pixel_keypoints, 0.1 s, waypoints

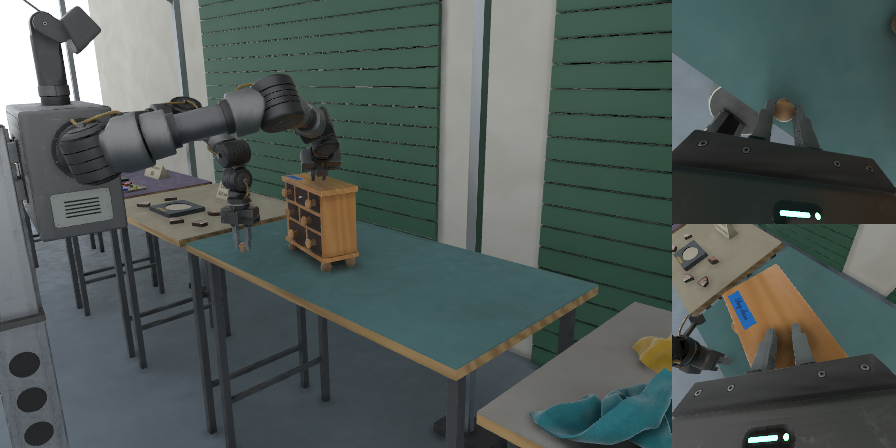R -52 -144 1661, -9 40 91, 99 -8 13, 22. L -288 65 1722, 5 96 26, 94 4 -33, 25. Base. Camera 574, -3 -96 -27

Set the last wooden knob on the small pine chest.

R484399502475431501488430501 L394469517403524513397525506 B500500500
